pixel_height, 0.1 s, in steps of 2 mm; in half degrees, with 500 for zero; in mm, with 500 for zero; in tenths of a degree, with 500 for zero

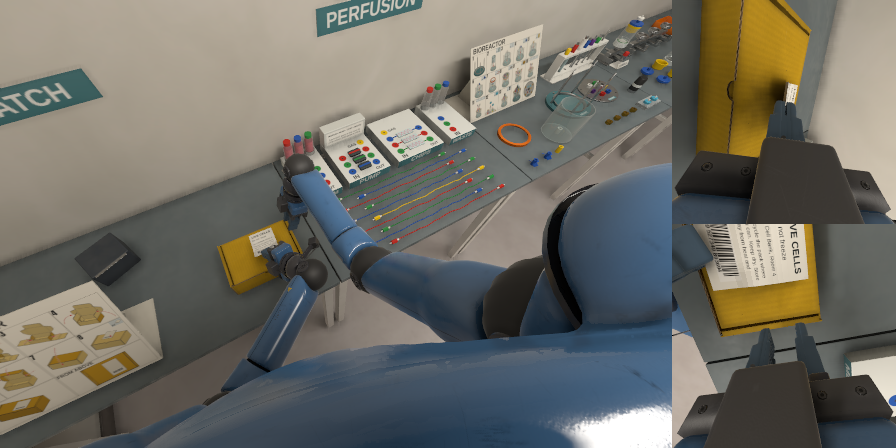R -143 761 465, -22 97 -11, -46 0 89, 28. L -202 762 358, -65 56 51, -27 -80 53, 0. Base. Camera 1668, 0 86 51, 100 0 0

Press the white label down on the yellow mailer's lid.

R274228452496500507501 L268256445500500500501 B500500500
